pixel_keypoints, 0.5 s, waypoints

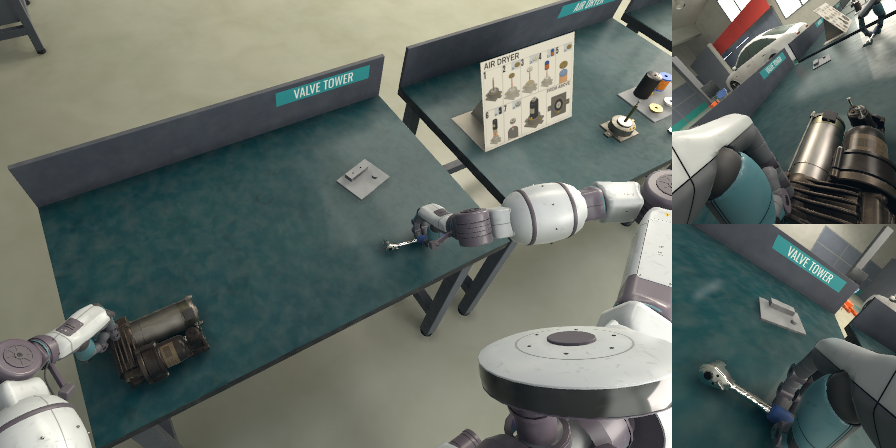R 257 40 1361, -8 54 84, -34 -81 49, 12, tips 21 42 152, 33 74 154, 7 76 154. L -515 259 1061, 1 42 91, -36 85 -39, 0, tips 30 -55 100, 25 -63 154, 8 -54 93. Base. Camera 1134, 5 -58 -81

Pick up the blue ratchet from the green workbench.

R587474468580517468578509465t506541480i497479492m500479490 L252653519275677516280665516t500500500i498491502m500500500 B500500500
